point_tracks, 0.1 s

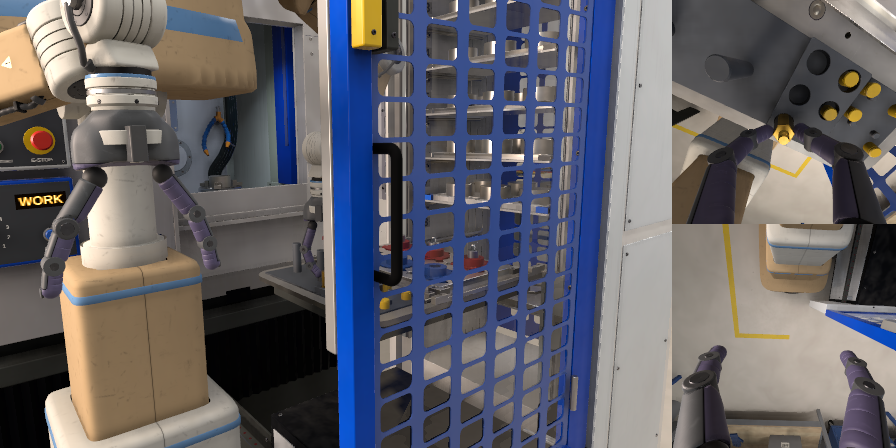R -190 42 485, 2 98 17, 81 -12 58, 126, tips 0 -74 146, 0 74 147. L -16 91 983, 2 99 17, 92 5 -39, 22, tips 0 19 146, 0 -20 147. Base. Camera 304, -2 -98 -17
0: (125.9, 140.2, 0.464)
1: (51.1, 281.0, 0.443)
2: (209.7, 255.1, 0.527)
3: (0.000, -0.074, 0.146)
4: (0.000, 0.074, 0.147)
10: (325.3, 208.7, 0.963)
11: (336.6, 270.8, 0.975)
12: (316.9, 269.0, 0.991)
13: (0.000, 0.019, 0.146)
14: (0.000, -0.020, 0.147)
base: (0.000, 0.000, 0.000)

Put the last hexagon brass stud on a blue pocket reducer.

0: (125.7, 140.2, 0.464)
1: (51.0, 281.1, 0.443)
2: (209.7, 255.2, 0.527)
10: (325.3, 208.5, 0.962)
11: (332.4, 270.2, 0.978)
12: (321.2, 269.2, 0.987)
13: (0.000, 0.010, 0.144)
14: (0.000, -0.008, 0.143)
